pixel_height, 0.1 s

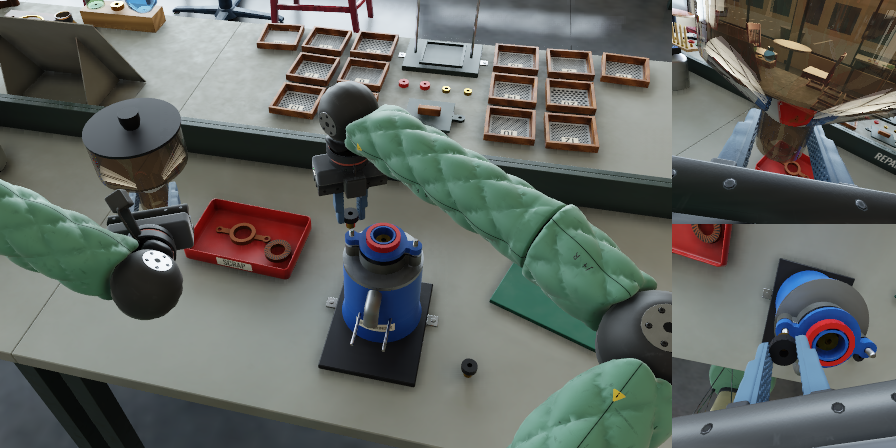R -3 750 745, 0 100 0, 97 0 23, 25. L -301 645 692, -19 16 97, 98 0 20, 47. Base. Camera 1016, -3 72 69, 100 4 0

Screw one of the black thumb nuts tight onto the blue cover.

R350213265500500500476 L153193371500500500490 B500500500
